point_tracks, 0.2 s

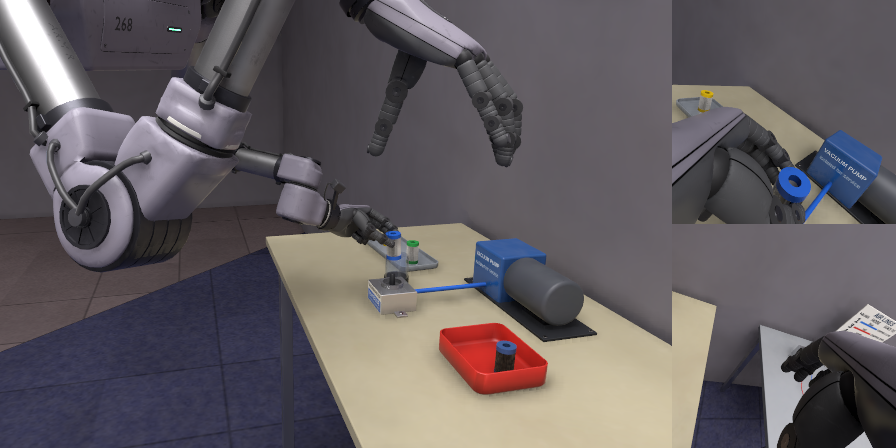R 96 -73 516, -1 96 28, 96 8 -25, 96, tips 15 -12 123, 26 105 124, 5 106 125, -16 106 122, -40 102 103. L 119 31 1179, 81 58 -7, -30 31 -90, 26, tips 14 -26 124, 22 -67 125, 5 -67 125, -12 -43 56, -28 -40 51. Base. Camera 1354, 1 -96 -28
0: (445.3, 9.1, 0.482)
1: (376.5, 143.0, 0.530)
2: (501.5, 148.5, 0.501)
3: (0.015, -0.012, 0.123)
4: (0.026, 0.105, 0.124)
5: (0.005, 0.106, 0.125)
6: (-0.016, 0.106, 0.122)
7: (-0.040, 0.102, 0.103)
10: (345.0, 205.2, 1.187)
11: (388.2, 241.0, 1.158)
12: (392.6, 234.0, 1.199)
13: (0.014, -0.026, 0.124)
14: (0.022, -0.067, 0.125)
15: (0.005, -0.067, 0.125)
16: (-0.012, -0.043, 0.056)
17: (-0.028, -0.040, 0.051)
base: (0.000, 0.000, 0.000)

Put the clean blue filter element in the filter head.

0: (445.4, 9.2, 0.482)
1: (376.8, 142.9, 0.531)
2: (501.6, 148.4, 0.502)
10: (343.8, 213.9, 1.172)
11: (388.6, 248.7, 1.150)
12: (391.1, 244.3, 1.179)
13: (0.017, -0.043, 0.120)
14: (0.021, -0.057, 0.122)
15: (0.005, -0.059, 0.122)
17: (-0.027, -0.040, 0.051)
